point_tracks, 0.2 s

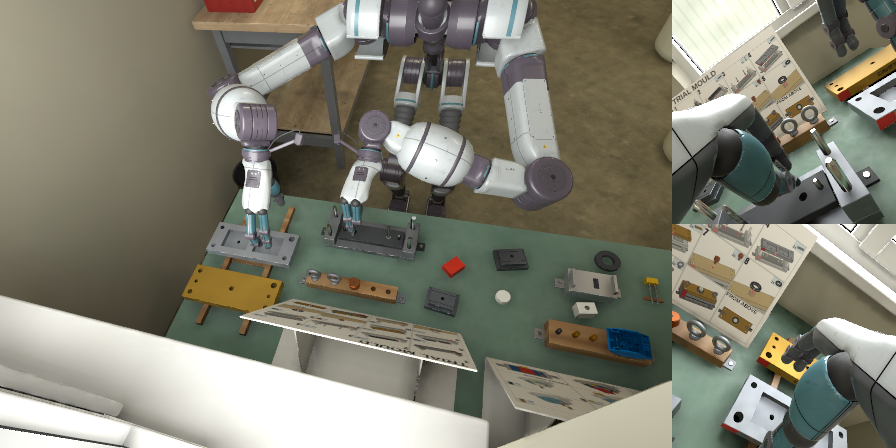R -165 -8 987, 12 57 81, -25 81 -53, 110, tips 22 -8 153, 34 123 155, 9 123 155. L 47 -1 1033, 1 81 59, 28 -57 78, 0, tips 21 -47 153, 24 -69 155, 9 -55 79. Base. Camera 925, -11 -56 -82
0: (257.7, 189.8, 0.889)
1: (279.2, 200.1, 1.021)
2: (261.7, 241.0, 0.952)
3: (0.022, -0.008, 0.153)
4: (0.034, 0.123, 0.155)
5: (0.009, 0.123, 0.155)
10: (353.4, 183.6, 0.962)
11: (353.3, 220.4, 1.040)
12: (351.5, 224.6, 1.025)
13: (0.021, -0.047, 0.153)
14: (0.024, -0.069, 0.155)
15: (0.009, -0.055, 0.079)
base: (0.000, 0.000, 0.000)

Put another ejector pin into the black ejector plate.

0: (257.7, 189.5, 0.889)
1: (279.2, 199.9, 1.021)
2: (261.7, 240.8, 0.952)
10: (355.9, 180.1, 0.980)
11: (354.2, 219.1, 1.049)
12: (352.5, 222.6, 1.032)
13: (0.021, -0.053, 0.151)
14: (0.025, -0.064, 0.153)
